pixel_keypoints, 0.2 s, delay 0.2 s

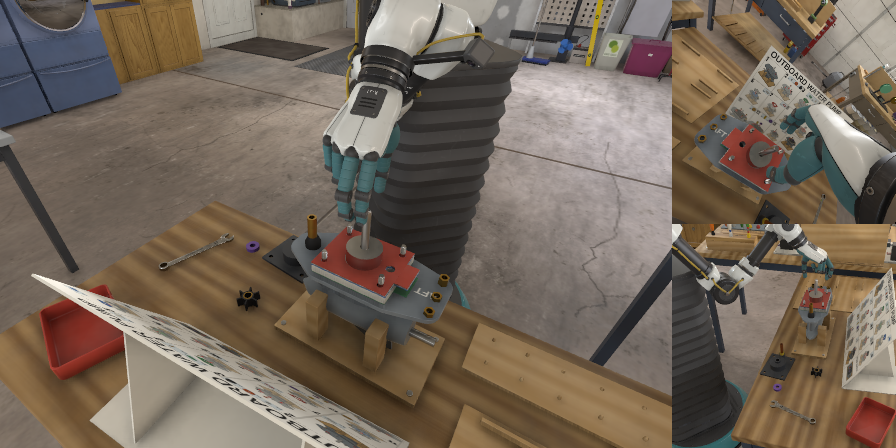R 42 -34 488, -1 79 61, -45 54 -71, 65, tips 15 7 125, 23 87 125, 6 87 125, -10 40 66, -22 39 59. Base. Camera 562, 1 -79 -61

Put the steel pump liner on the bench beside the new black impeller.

R537346522t500500500i500500500m500500500r500500499l500500500 B500500500
